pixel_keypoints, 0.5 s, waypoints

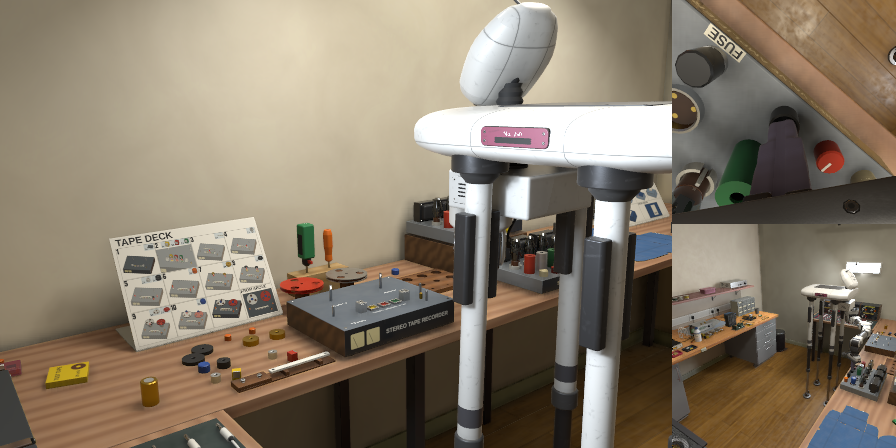R 730 108 1908, 2 98 21, -5 21 -98, 0. Base. Camera 610, -3 -98 -21

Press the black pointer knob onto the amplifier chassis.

R731504502727557505730562500 B500500500
